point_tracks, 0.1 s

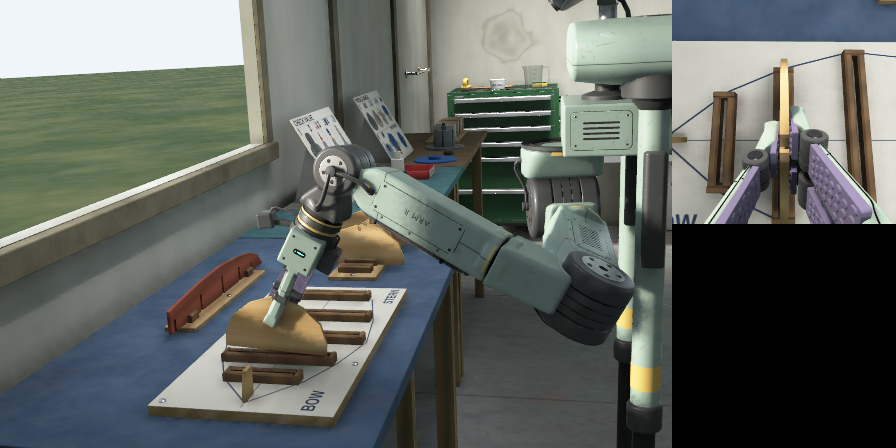R -90 133 1208, -41 85 33, 26 -23 94, 5. Base. Camera 477, -6 -97 -22
0: (307.0, 244.6, 1.168)
1: (271.6, 315.6, 1.196)
2: (277.1, 309.9, 1.219)
base: (0.000, 0.000, 0.000)

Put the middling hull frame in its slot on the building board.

0: (309.1, 248.5, 1.169)
1: (274.1, 318.8, 1.199)
2: (278.5, 314.1, 1.218)
